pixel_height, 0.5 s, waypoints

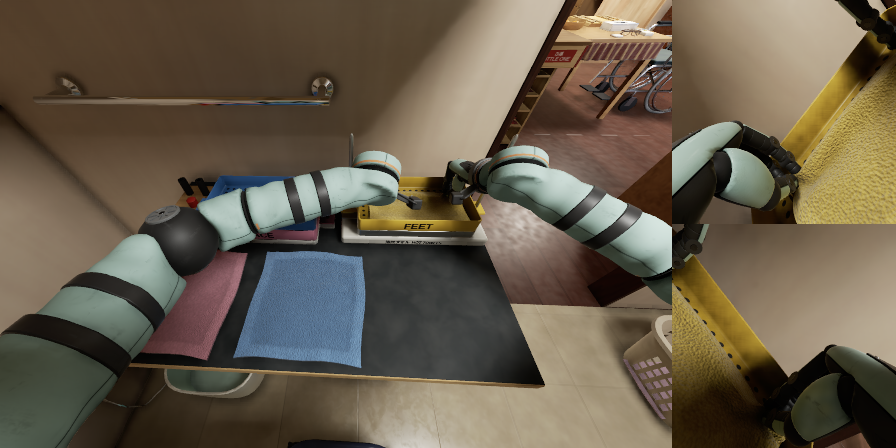R 260 391 450, 1 97 26, -11 -25 96, 0, tips 14 28 104, 18 38 104, 5 40 106. L 86 392 443, 1 97 26, -17 26 -95, 0, tips 13 -41 101, 21 -49 105, 4 -53 104. Base. Head 3 32. Camera 469, -1 75 66, 100 2 0

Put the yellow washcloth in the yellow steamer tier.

R446189076t502526488i497483491m499491495 L374192075t503484492i496516493m500504498 B500500500 E500499
